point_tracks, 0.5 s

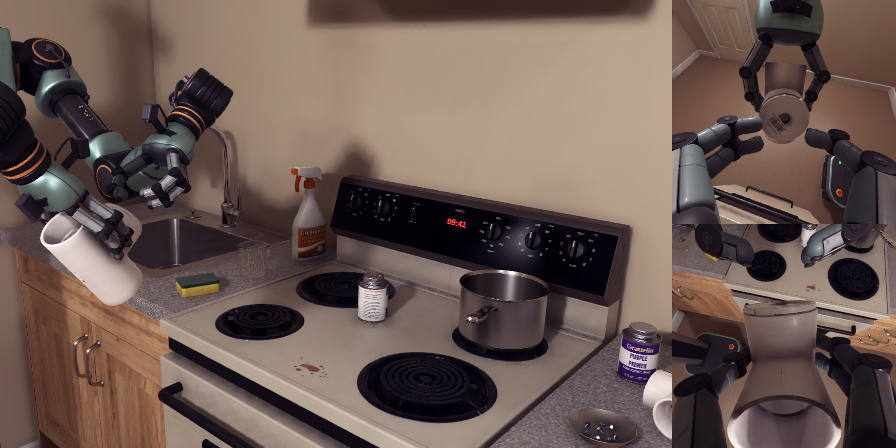R -335 26 909, 32 64 70, 88 7 -47, 63, tips 0 -41 145, 12 39 146, -12 39 146. L -304 -34 958, -36 78 -51, -88 -11 46, 40, tips 0 29 129, 12 -28 130, -12 -28 131. Camera 584, 1 -96 -26
0: (44.6, 183.1, 0.825)
1: (77.8, 238.6, 0.928)
2: (119.5, 243.7, 0.890)
3: (0.000, -0.041, 0.145)
4: (0.012, 0.039, 0.146)
5: (-0.012, 0.039, 0.146)
10: (171.2, 143.1, 1.020)
11: (116.9, 198.5, 0.972)
12: (146.3, 202.1, 0.944)
13: (0.000, 0.029, 0.129)
14: (0.012, -0.028, 0.130)
15: (-0.012, -0.028, 0.131)

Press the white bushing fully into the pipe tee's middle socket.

0: (44.7, 183.2, 0.824)
1: (81.5, 239.1, 0.924)
2: (115.8, 243.3, 0.892)
3: (0.000, -0.007, 0.135)
4: (0.012, 0.010, 0.140)
5: (-0.012, 0.010, 0.140)
10: (185.4, 161.3, 0.978)
11: (117.9, 210.9, 0.949)
12: (140.7, 222.4, 0.912)
13: (0.000, 0.030, 0.130)
14: (0.012, -0.029, 0.130)
15: (-0.012, -0.028, 0.130)
